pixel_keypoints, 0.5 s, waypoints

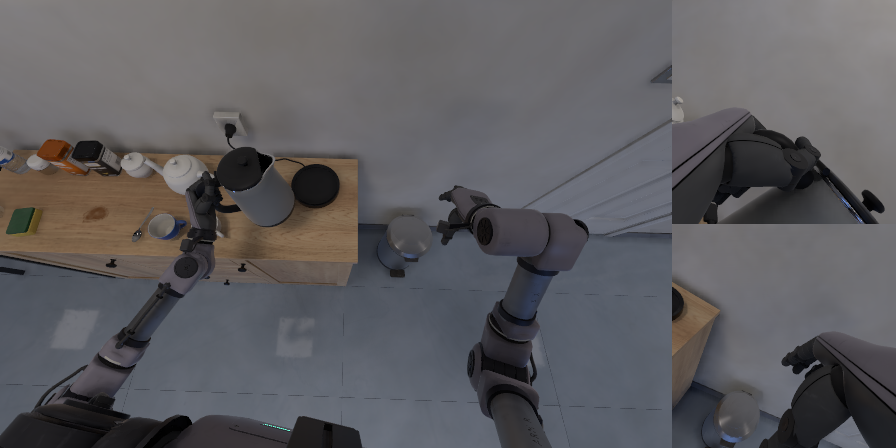R 271 -14 593, 0 37 93, 20 -91 36, 96, tips 15 -12 123, 26 105 124, 5 106 125, -16 106 122, -40 102 103. L -283 -115 599, 68 -73 6, 73 67 -13, 0, tips 53 -57 101, 21 -41 67, 5 -40 64, -11 -37 58, -27 -35 55. Base. Camera 801, 0 -37 -93

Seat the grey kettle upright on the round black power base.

R632454501606522501608458501 L351480498388432495383424496t477476484i501496484m500492498r499492498l499495493 B512441487
